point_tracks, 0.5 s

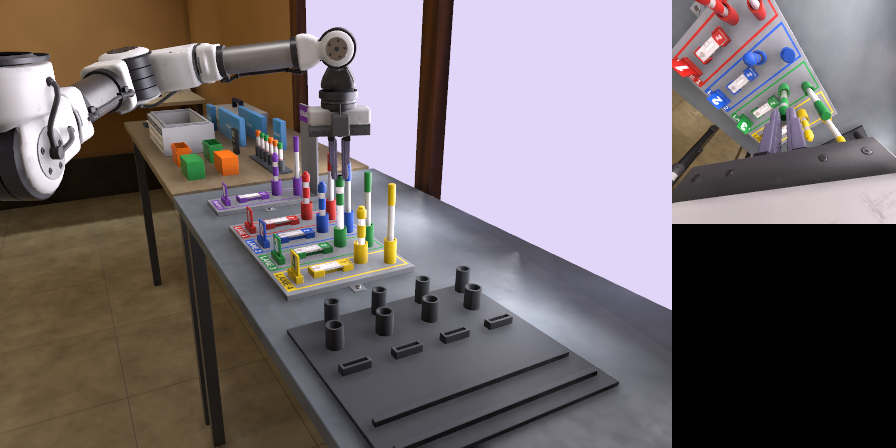R 7 -98 1010, 2 93 36, 100 -4 5, 9. Base. Camera 1239, -1 -93 -36
0: (337.5, 106.8, 0.967)
1: (331.0, 171.5, 1.010)
2: (346.2, 170.9, 1.011)
base: (0.000, 0.000, 0.000)

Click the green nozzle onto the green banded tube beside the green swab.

0: (337.8, 125.1, 0.978)
1: (333.6, 188.1, 1.022)
2: (344.0, 187.7, 1.023)
